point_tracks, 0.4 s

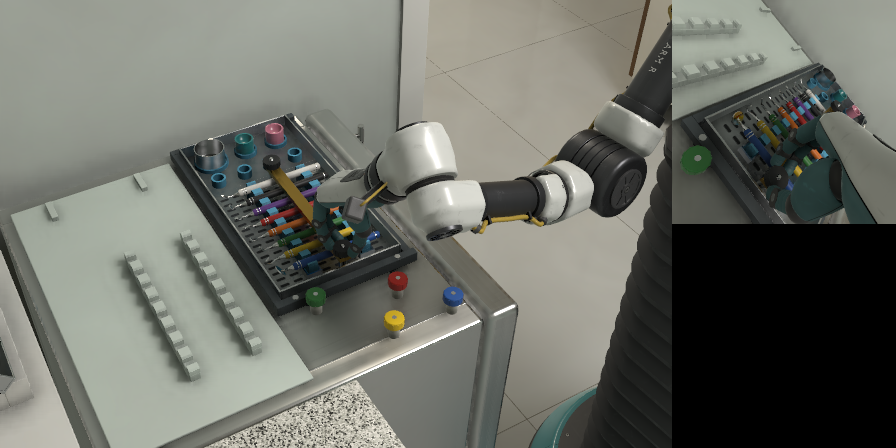R 8 26 1244, -1 74 68, -77 -44 46, 17, tips 15 29 124, 24 61 125, 6 60 125, -10 41 56, -22 41 51. Base. Camera 901, -1 -75 -67
0: (342.1, 174.5, 1.163)
1: (351.6, 248.3, 1.236)
2: (330.6, 236.2, 1.253)
3: (0.015, 0.029, 0.124)
4: (0.024, 0.061, 0.125)
5: (0.006, 0.060, 0.125)
6: (-0.010, 0.041, 0.056)
7: (-0.022, 0.041, 0.051)
base: (0.000, 0.000, 0.000)

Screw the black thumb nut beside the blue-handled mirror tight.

0: (340.8, 175.0, 1.161)
1: (344.6, 247.1, 1.236)
2: (337.2, 237.0, 1.250)
3: (0.018, 0.044, 0.120)
4: (0.022, 0.052, 0.123)
5: (0.006, 0.053, 0.121)
6: (-0.010, 0.043, 0.055)
7: (-0.021, 0.041, 0.051)
